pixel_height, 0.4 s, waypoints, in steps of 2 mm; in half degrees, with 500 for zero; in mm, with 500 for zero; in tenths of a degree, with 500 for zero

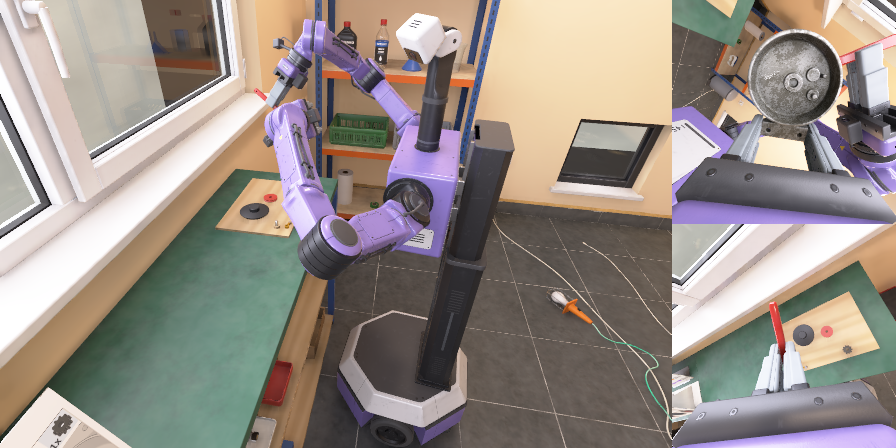R -174 336 1103, -57 82 -7, 34 32 89, 8. L -58 356 1026, 22 26 94, -37 -87 33, 57. Base. Camera 1528, 1 57 82, 100 -2 0

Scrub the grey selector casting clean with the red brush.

R276100598499501499492 L311117587501501500490 B500500500
